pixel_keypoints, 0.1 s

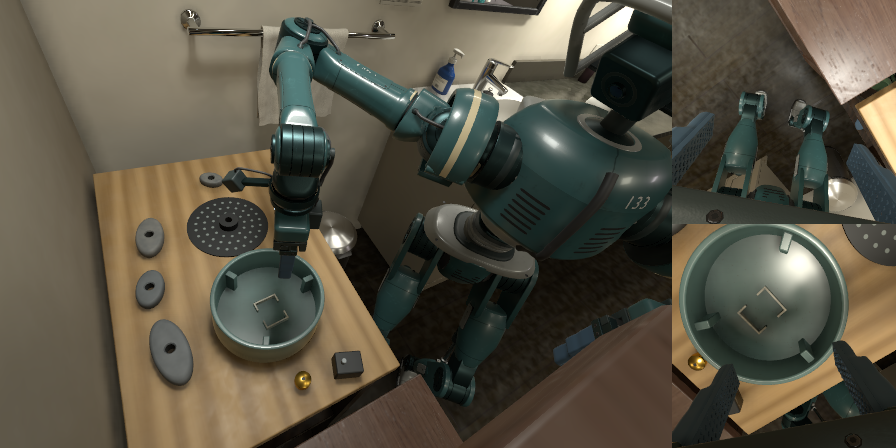R -87 45 557, -20 65 74, -9 -76 64, 78. L 347 190 413, -20 65 73, -93 -37 7, 110. Base. Camera 640, 20 -65 -73

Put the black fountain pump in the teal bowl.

R473494489472601498455530484 L863665500 B500500500
